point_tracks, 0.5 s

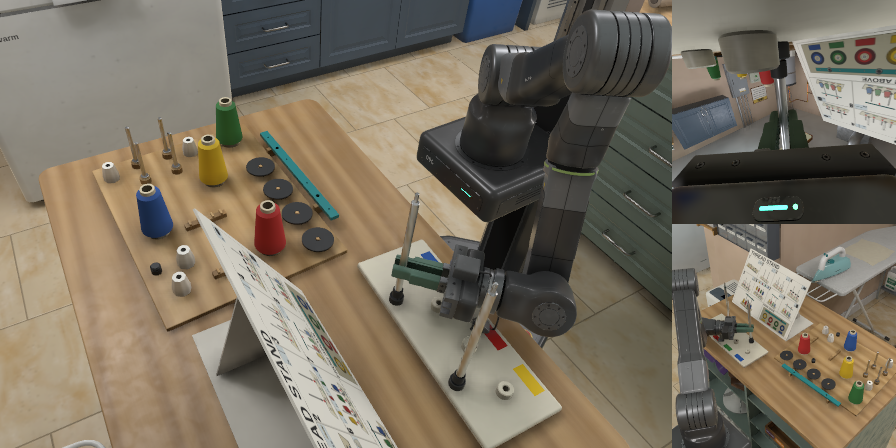R 102 67 868, -96 -24 17, -29 68 -68, 11. Base. Camera 764, 4 -70 -72
0: (477.0, 285.9, 0.848)
1: (402.2, 259.0, 0.878)
2: (398.1, 273.3, 0.857)
base: (0.000, 0.000, 0.000)

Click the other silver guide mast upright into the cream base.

0: (475.1, 291.2, 0.857)
1: (400.6, 266.7, 0.885)
2: (397.8, 276.0, 0.871)
